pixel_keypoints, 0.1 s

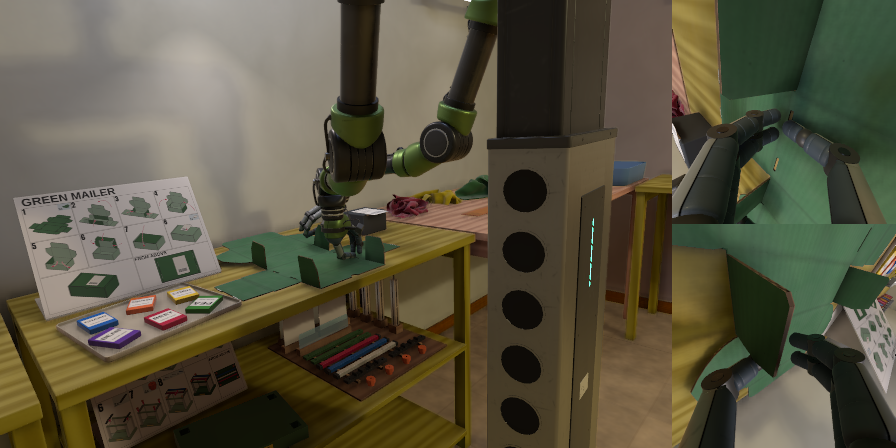R -91 24 1394, -71 70 -5, -35 -41 -84, 13, tips 0 -16 146, 12 14 146, -12 14 146. L 51 83 1275, 43 64 64, -44 76 -47, 2, tips 0 7 143, 12 -12 147, -12 -12 147. Base. Camera 373, -7 -98 -21

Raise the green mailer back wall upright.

R501455489478500475474494482t500500499i500500500m500500500 L499504501515549499519537502t500509503i500500500m500500500 B500500500
